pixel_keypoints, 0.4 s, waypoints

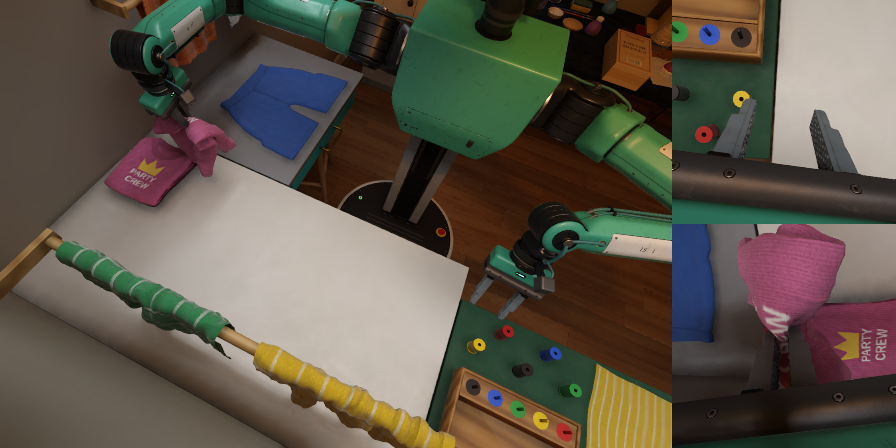R -375 -262 853, 0 31 95, -42 86 -28, 10. L 318 168 715, -31 78 54, -86 -48 19, 50. Base. Camera 1664, 9 -49 -87

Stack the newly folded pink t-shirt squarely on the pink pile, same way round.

R297254579323295570318305574 L686557500635606500667632500
